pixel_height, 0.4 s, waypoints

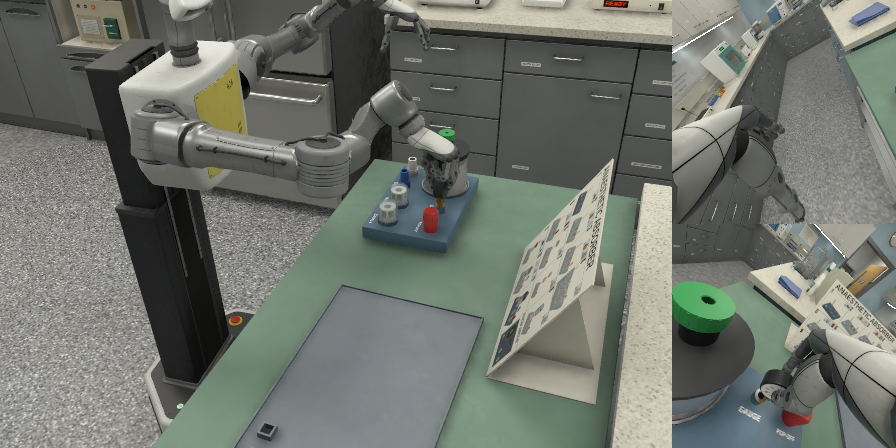R 198 833 1370, 3 100 -7, 89 -5 -45, 9, tips 15 32 134, 18 65 135, 7 49 67, -11 47 60. L 153 680 1890, -1 100 0, -100 -1 -5, 104, tips 9 10 133, 25 -112 135, 7 -113 135, -11 -113 131. Base. Camera 954, -4 56 83, 100 7 0

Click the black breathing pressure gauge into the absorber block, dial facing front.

R441186112500500500491t500528490i504472488m500500500r500499500 L403046275 B500500500
